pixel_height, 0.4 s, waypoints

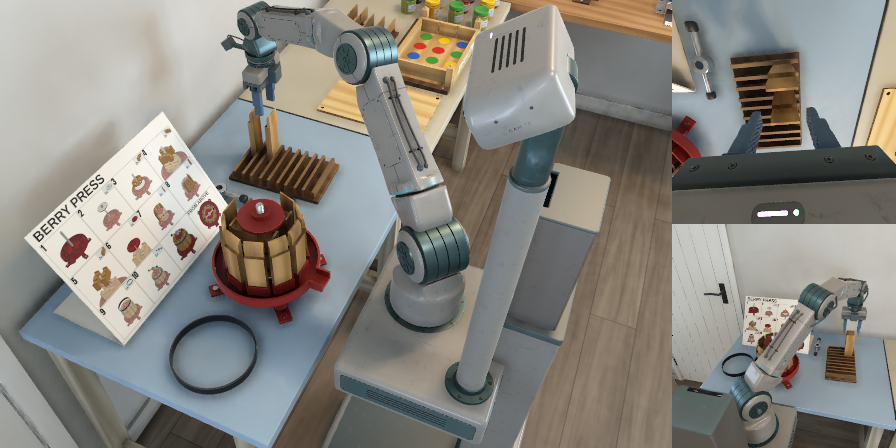R -179 961 1300, 0 100 0, 36 0 93, 54. Base. Camera 1146, 0 73 68, 100 0 0

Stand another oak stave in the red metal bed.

R266122125500500500500 B500500500
